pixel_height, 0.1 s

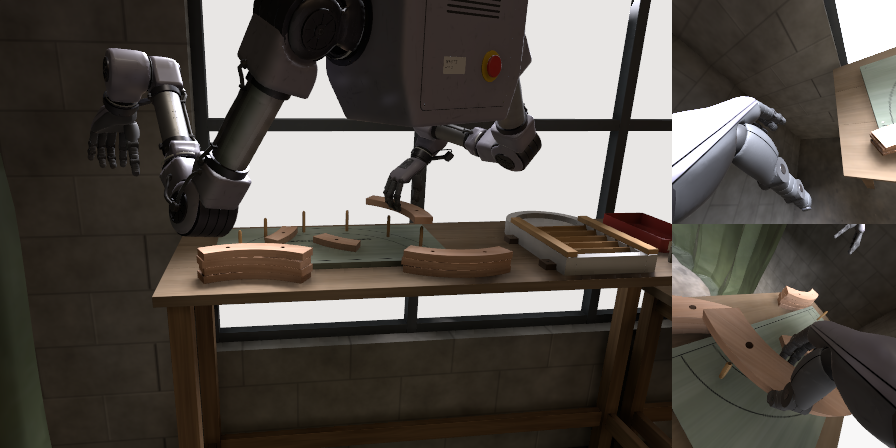R 209 379 1469, 0 100 0, -85 0 -52, 45, tips 15 17 124, 23 77 126, 5 76 125, -14 78 122, -33 71 109. L -442 202 1084, 0 100 0, 63 0 -78, 96, tips 15 12 123, 26 -105 124, 5 -106 125, -16 -106 122, -40 -102 103. Base. Camera 493, 0 29 96, 100 -1 0

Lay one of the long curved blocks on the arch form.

R408210097499487500485t502521496i499488498m500495499r500497500l500500500 L125165291 B500500500
